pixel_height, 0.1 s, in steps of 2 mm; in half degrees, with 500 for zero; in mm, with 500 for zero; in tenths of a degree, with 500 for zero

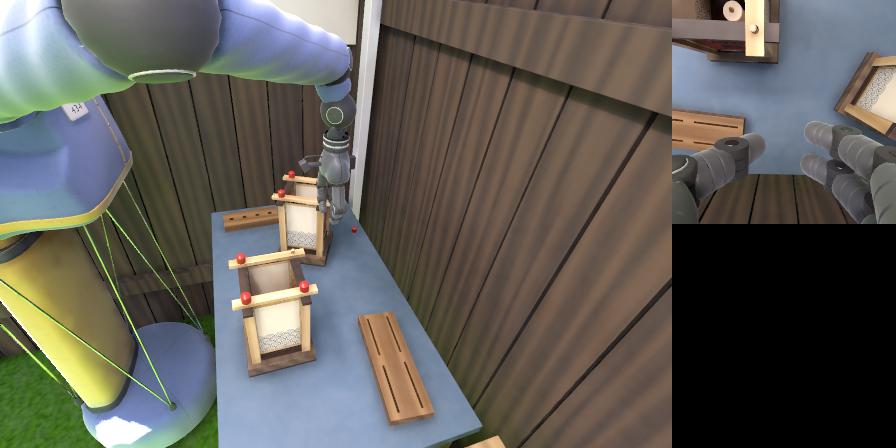R 11 494 718, -2 100 1, -27 -2 96, 32, tips 0 -28 177, 15 27 178, -15 26 178. Base. Camera 1626, 3 60 80, 100 -5 0

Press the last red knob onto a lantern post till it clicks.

R336202563501500499501t500500500i500500500m500500500 B500500500
